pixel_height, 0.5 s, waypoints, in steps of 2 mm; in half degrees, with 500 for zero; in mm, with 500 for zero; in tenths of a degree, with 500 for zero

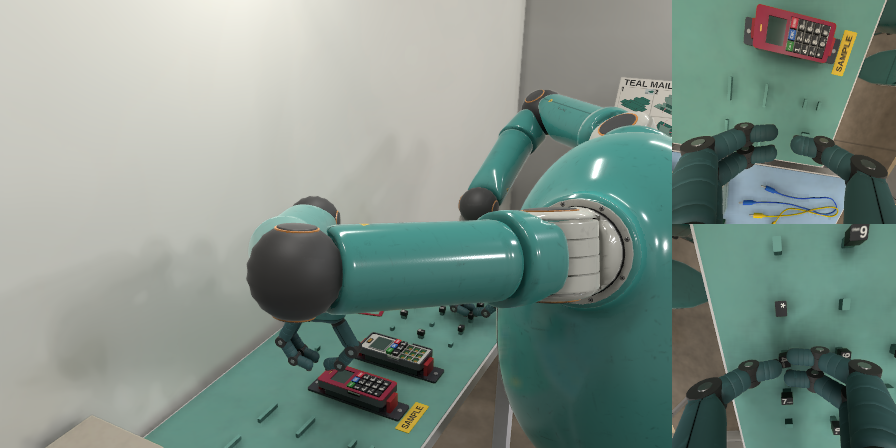R 257 740 1272, -1 100 -1, -85 0 52, 2, tips 0 -11 129, 12 11 131, -12 7 130. L -38 614 911, 1 100 0, 92 -1 -38, 12, tips 0 15 130, 12 -14 130, -12 -14 130. Base. Camera 1555, -1 39 92, 100 2 0

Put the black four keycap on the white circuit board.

R457305429500500500498t500502499i500497499m500500500 L319366470500501501499t500501500i500499500m500501500 B499500500
